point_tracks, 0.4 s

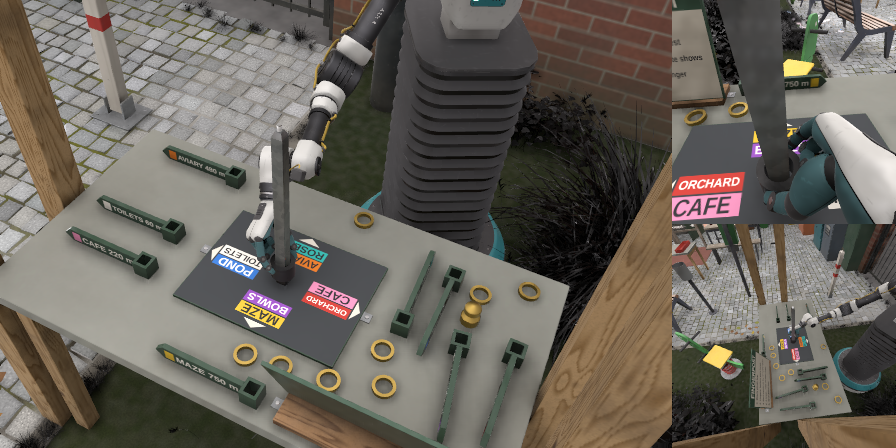R -121 84 1442, 40 87 28, -72 49 -48, 31, tips 14 14 124, 15 77 125, 7 45 63, -10 43 56, -22 42 51. Base. Camera 1187, 4 -68 -73
0: (257.0, 213.7, 1.408)
1: (289.2, 254.9, 1.455)
2: (271.7, 266.9, 1.430)
3: (0.014, 0.014, 0.124)
4: (0.015, 0.077, 0.125)
5: (0.007, 0.045, 0.063)
6: (-0.010, 0.043, 0.056)
7: (-0.022, 0.042, 0.051)
base: (0.000, 0.000, 0.000)

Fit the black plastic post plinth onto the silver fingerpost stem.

0: (257.9, 224.1, 1.432)
1: (286.9, 266.2, 1.475)
2: (274.7, 274.5, 1.457)
3: (0.015, 0.035, 0.120)
4: (0.017, 0.056, 0.121)
6: (-0.011, 0.043, 0.055)
7: (-0.022, 0.041, 0.052)
